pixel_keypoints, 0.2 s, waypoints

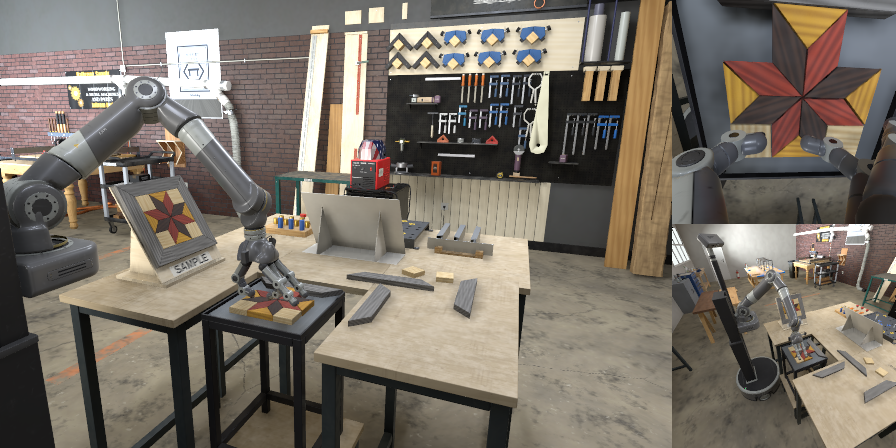R -214 208 1251, 5 97 22, 92 4 -39, 40, tips 0 -33 158, 30 125 157, 0 30 161, -30 125 157. Base. Camera 543, 1 -97 -24

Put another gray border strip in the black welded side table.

R412529504407587509426592501t500500500i500500500m500500500r500500501 B500500500
